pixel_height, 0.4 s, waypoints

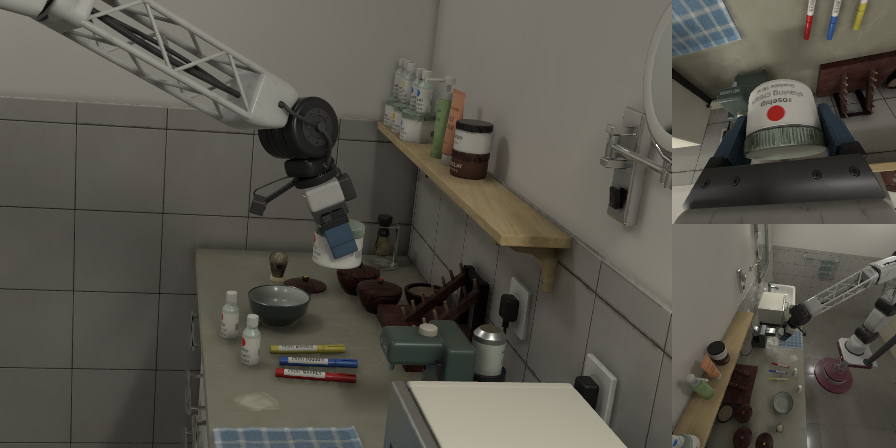R 45 434 1448, 41 91 7, -16 0 99, 76. Camera 713, 2 27 96, 100 -9 0

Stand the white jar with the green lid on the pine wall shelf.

R417179380500500500493
